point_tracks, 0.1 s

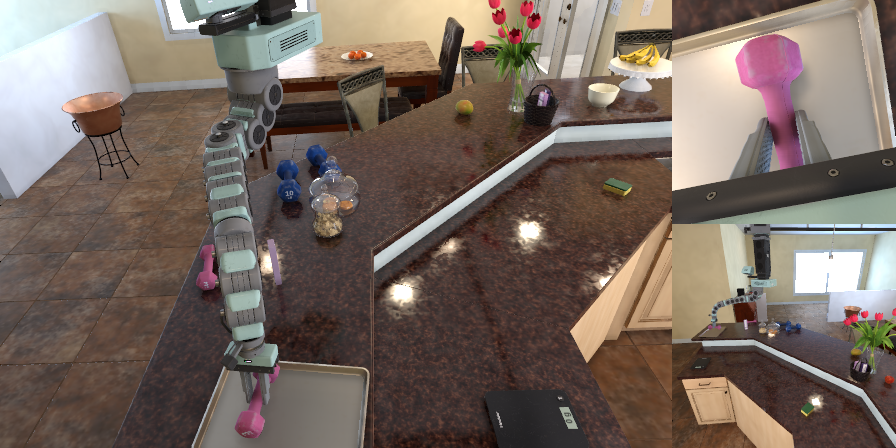R -186 411 1077, 4 91 41, -99 -3 15, 28. Base. Camera 1008, -6 -81 -58
0: (251.0, 356.1, 1.027)
1: (266.5, 396.7, 1.073)
2: (247.2, 394.9, 1.080)
base: (0.000, 0.000, 0.000)

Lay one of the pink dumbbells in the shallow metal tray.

0: (251.7, 359.6, 1.033)
1: (261.4, 399.3, 1.081)
2: (253.3, 398.6, 1.084)
